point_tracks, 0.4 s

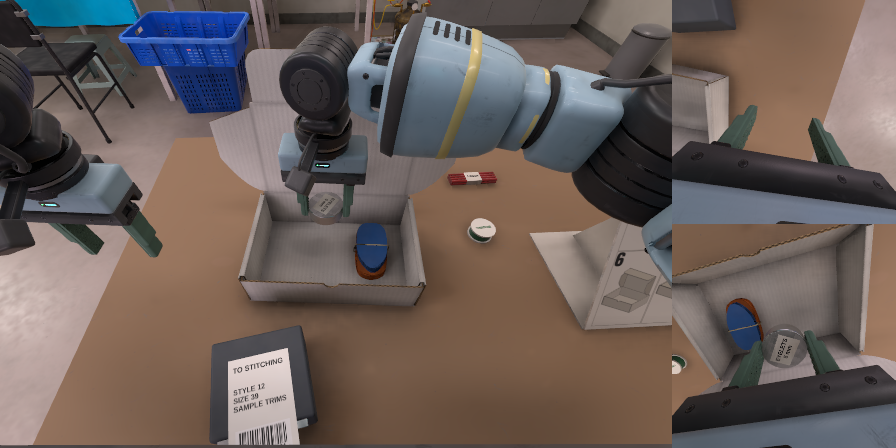R -16 -27 478, -1 62 79, -100 -4 2, 54. L -277 27 393, 0 61 79, -100 -4 3, 70. Base. Head 0 52. Camera 486, 0 -62 -78
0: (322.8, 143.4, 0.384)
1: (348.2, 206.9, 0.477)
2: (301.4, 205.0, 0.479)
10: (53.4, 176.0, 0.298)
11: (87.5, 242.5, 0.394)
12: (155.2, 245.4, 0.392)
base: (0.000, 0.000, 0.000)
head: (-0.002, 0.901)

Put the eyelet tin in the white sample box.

0: (323.8, 174.4, 0.436)
1: (343.7, 226.5, 0.529)
2: (307.2, 225.0, 0.531)
head: (-0.002, 0.902)
